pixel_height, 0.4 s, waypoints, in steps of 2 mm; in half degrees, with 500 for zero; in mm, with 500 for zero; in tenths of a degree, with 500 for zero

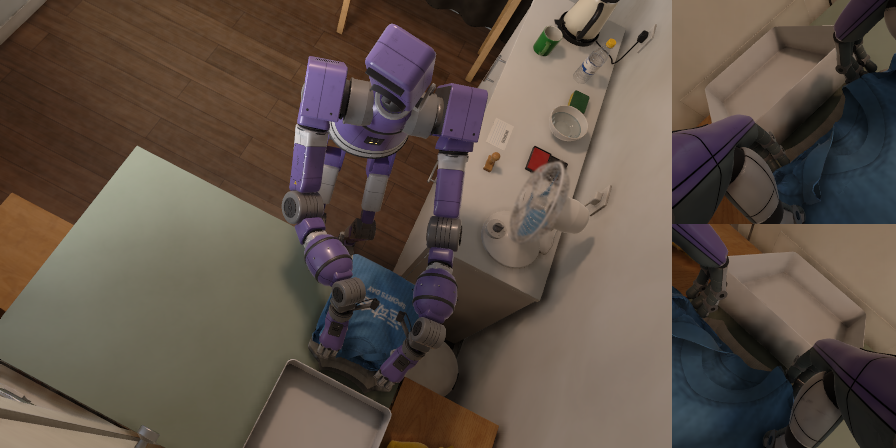R 252 1557 315, 3 99 10, -27 11 -96, 48, tips 15 15 124, 21 78 125, 4 78 125, -13 79 122. L 407 1557 242, 6 99 8, 61 -10 79, 48, tips 15 -16 124, 21 -78 126, 4 -79 125, -13 -79 122. Base. Camera 2426, 15 91 40, 99 -16 0

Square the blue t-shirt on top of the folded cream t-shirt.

R330340435489500504492t500504500i500497500m500498500r500495500 L383366433488500510488t501488498i500507499m500504499r500507500 B500500500
